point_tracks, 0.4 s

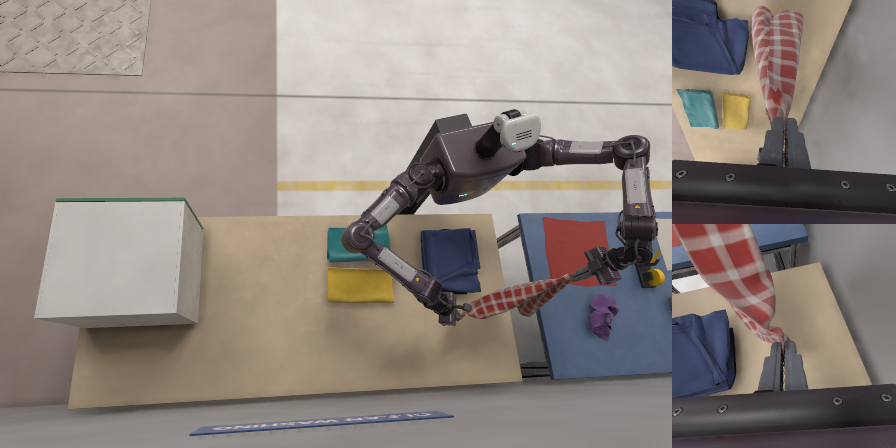R 450 340 1533, 56 40 73, -14 91 -39, 2. L 793 177 1365, -45 49 75, 19 87 -45, 2. Base. Camera 2686, 10 -33 -94
0: (444.1, 306.3, 1.446)
1: (456.1, 311.4, 1.538)
2: (456.0, 317.3, 1.529)
10: (608.8, 261.4, 1.275)
11: (576.0, 279.6, 1.360)
12: (572.9, 273.3, 1.370)
base: (0.000, 0.000, 0.000)

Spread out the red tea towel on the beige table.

0: (447.0, 307.4, 1.406)
1: (453.1, 309.3, 1.511)
2: (454.1, 315.7, 1.502)
10: (605.1, 259.7, 1.316)
11: (572.4, 276.9, 1.399)
12: (569.7, 271.5, 1.408)
